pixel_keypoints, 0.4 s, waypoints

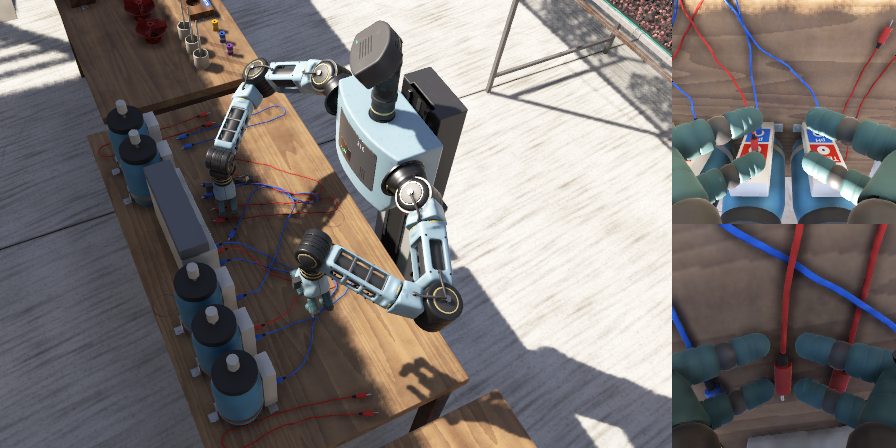R -344 -53 2043, -5 59 80, 27 78 -56, 15, tips 19 -16 107, 19 15 106, -19 15 106, -19 -15 106. L -60 186 1587, -5 60 80, 45 73 -52, 26, tips 19 21 109, 19 -21 109, -19 -21 109, -19 21 109. Base. Camera 1626, 5 -60 -80

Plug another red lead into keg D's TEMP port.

R388442507391471507392487505t500497502i500504503m500504503r500496503 L476573500480625499470599501t500500500i500500500m500500500r500500500 B500500500
